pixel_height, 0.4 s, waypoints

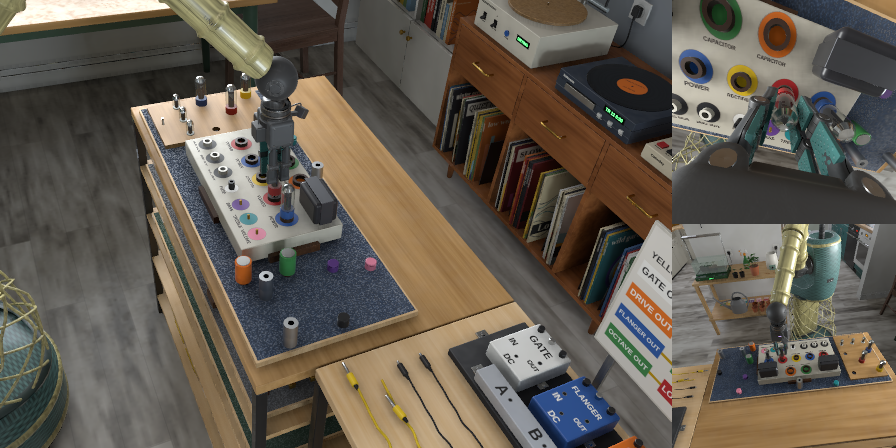R -57 946 1221, 1 100 0, 43 0 -90, 27. Base. Camera 1096, 6 67 74, 100 -8 0

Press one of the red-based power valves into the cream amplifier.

R273175131500500500487 B500500500
